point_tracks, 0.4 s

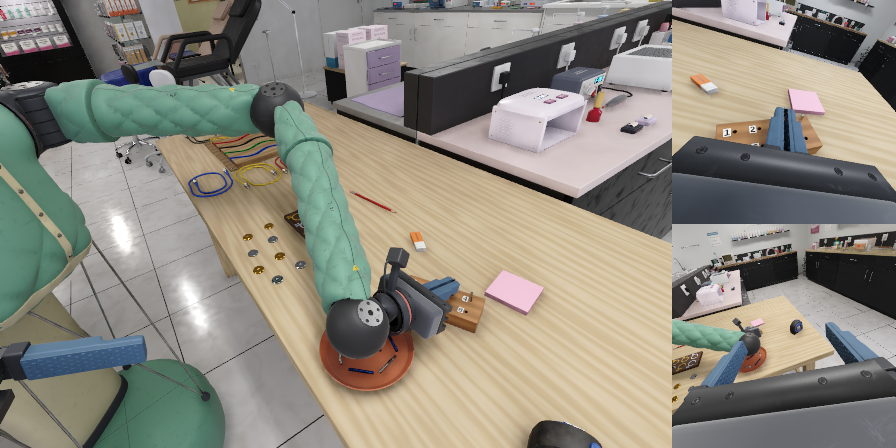R -140 124 214, 95 -6 31, 30 46 -84, 110. L 196 108 603, 80 -16 58, 58 42 -70, 4. Camera 511, -10 -81 -57
0: (-163.7, 480.4, 0.177)
1: (128.1, 345.2, 0.268)
2: (72.1, 558.1, 0.160)
10: (400.2, 305.6, 0.534)
11: (453.7, 288.7, 0.595)
12: (442.6, 281.3, 0.611)

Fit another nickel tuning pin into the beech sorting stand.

0: (-164.6, 480.7, 0.177)
1: (127.7, 345.4, 0.268)
2: (71.1, 558.5, 0.160)
10: (399.9, 308.7, 0.539)
11: (452.1, 291.2, 0.601)
12: (442.9, 284.9, 0.615)
